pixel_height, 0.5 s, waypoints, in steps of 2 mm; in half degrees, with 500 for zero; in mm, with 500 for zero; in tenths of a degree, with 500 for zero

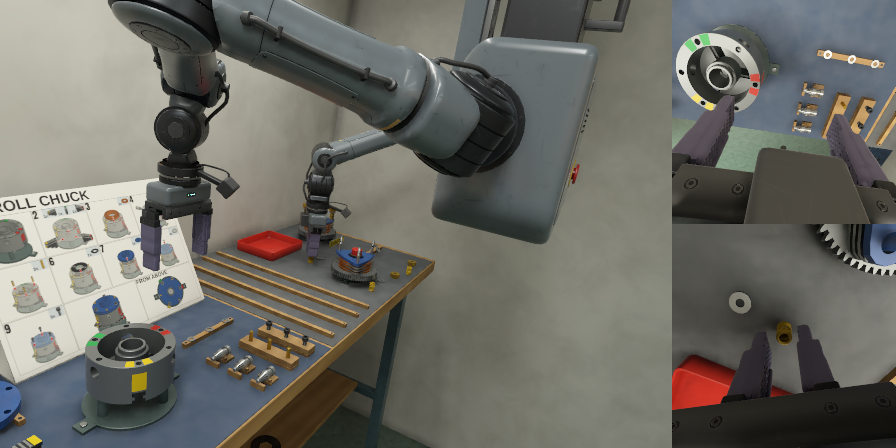R -7 483 1344, 0 100 0, 20 0 -98, 28. L -226 302 738, 0 100 0, 48 0 88, 94. Base. Camera 1376, 4 28 96, 99 -14 0

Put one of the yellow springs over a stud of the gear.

R310256436500500500481 L176253537 B500500500
